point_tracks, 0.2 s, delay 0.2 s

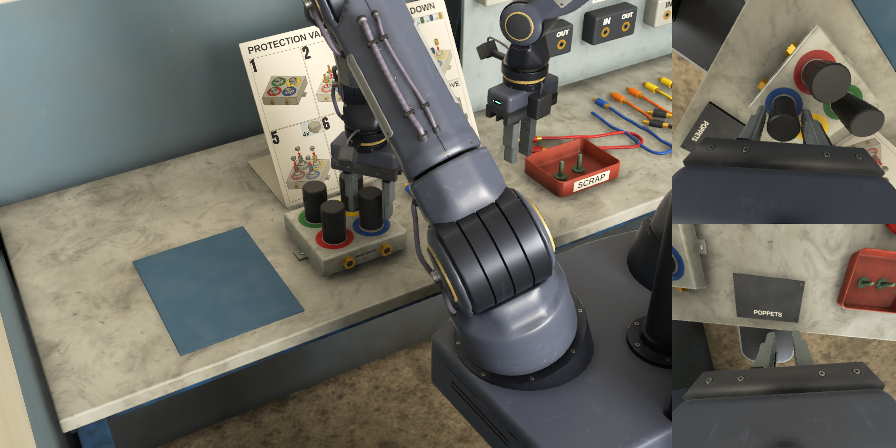R 291 -117 1372, 5 82 57, 79 -38 48, 24. L 56 -28 1399, 6 82 57, -89 -21 40, 50. Base. Camera 860, -5 -82 -57
0: (522.6, 81.4, 1.304)
1: (507.5, 154.6, 1.362)
2: (526.4, 145.3, 1.383)
10: (366.8, 141.5, 1.331)
11: (350.2, 201.3, 1.413)
12: (389.3, 210.2, 1.385)
base: (0.000, 0.000, 0.000)

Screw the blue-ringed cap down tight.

0: (522.7, 81.4, 1.304)
1: (507.5, 154.6, 1.362)
2: (526.4, 145.4, 1.383)
10: (367.0, 141.7, 1.330)
11: (350.6, 212.2, 1.387)
12: (388.4, 199.6, 1.411)
